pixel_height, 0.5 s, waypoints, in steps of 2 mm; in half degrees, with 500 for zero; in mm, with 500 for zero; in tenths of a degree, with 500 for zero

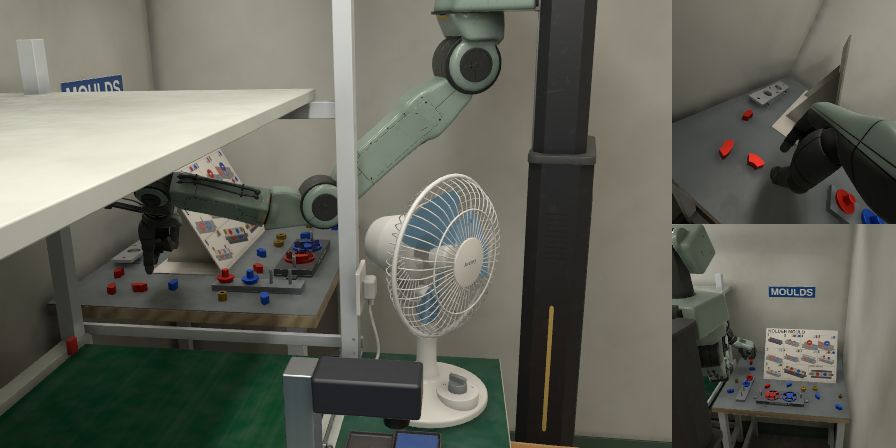R -434 499 1471, -19 98 8, -1 -9 100, 15, tips 19 32 148, 20 81 150, 8 52 89, -13 48 79. Base. Camera 1371, -1 27 96, 100 3 0

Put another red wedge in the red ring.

R136272422495501503501t500500500i500500500m500500500r500500499
